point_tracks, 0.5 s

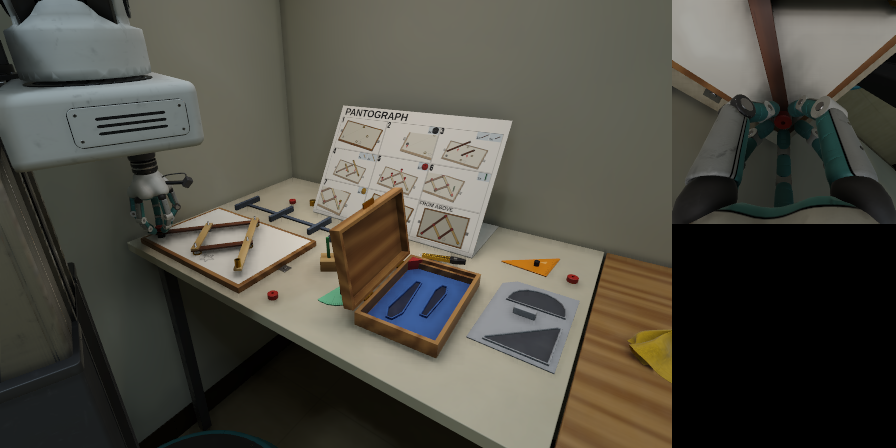R -472 4 1035, 2 91 42, -78 28 -56, 28, tips 0 -22 147, 21 -7 146, 13 18 146, -13 17 147, -20 -7 147. Base. Camera 1266, -2 -90 -43
0: (147.4, 181.7, 0.984)
1: (166.9, 222.0, 1.049)
2: (148.2, 227.1, 1.021)
3: (0.000, -0.022, 0.147)
4: (0.021, -0.007, 0.146)
5: (0.013, 0.018, 0.146)
6: (-0.013, 0.017, 0.147)
7: (-0.020, -0.007, 0.147)
base: (0.000, 0.000, 0.000)

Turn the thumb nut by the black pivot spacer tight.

0: (147.2, 181.9, 0.984)
1: (159.9, 221.6, 1.053)
2: (155.4, 227.8, 1.019)
3: (0.000, -0.017, 0.147)
4: (0.017, -0.006, 0.146)
5: (0.011, 0.014, 0.146)
6: (-0.009, 0.013, 0.147)
7: (-0.016, -0.005, 0.147)
